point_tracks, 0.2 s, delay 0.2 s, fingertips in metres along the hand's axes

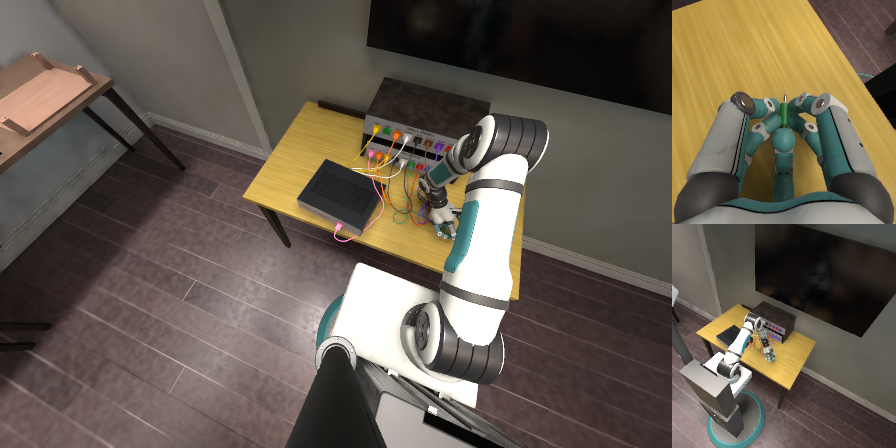R 464 41 907, 48 77 41, -81 23 54, 20, tips 0 -22 147, 21 -7 147, 9 7 144, 12 -17 93, -9 -6 144. Base. Camera 1637, 0 -42 -91
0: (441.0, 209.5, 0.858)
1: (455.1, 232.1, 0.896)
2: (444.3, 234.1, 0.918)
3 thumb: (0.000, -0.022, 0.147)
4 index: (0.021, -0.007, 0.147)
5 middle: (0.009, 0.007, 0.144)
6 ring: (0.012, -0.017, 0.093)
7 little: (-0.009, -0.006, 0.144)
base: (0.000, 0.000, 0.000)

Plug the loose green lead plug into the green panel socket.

0: (435.9, 212.9, 0.820)
1: (450.7, 233.9, 0.867)
2: (443.8, 236.1, 0.879)
4 index: (0.021, -0.006, 0.146)
5 middle: (-0.002, -0.003, 0.135)
6 ring: (0.012, -0.017, 0.094)
7 little: (0.004, 0.002, 0.135)
